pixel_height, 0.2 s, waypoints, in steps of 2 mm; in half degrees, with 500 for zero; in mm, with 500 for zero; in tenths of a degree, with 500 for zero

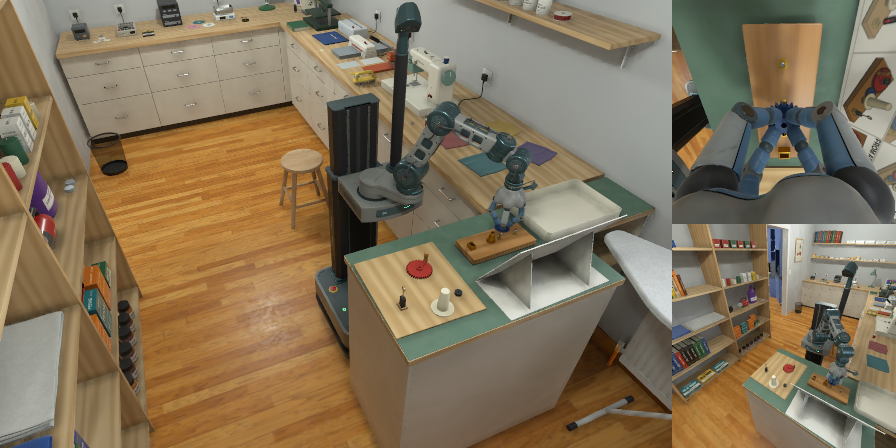R 584 1077 1306, 0 100 -1, -41 0 -91, 17, tips 0 -17 158, 17 0 157, 0 19 158, -19 0 157. Base. Camera 2070, -2 63 77, 100 3 0

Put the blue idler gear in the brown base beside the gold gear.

R502224490501500500485t500511495i486500493m500484492r514500494 B500500500
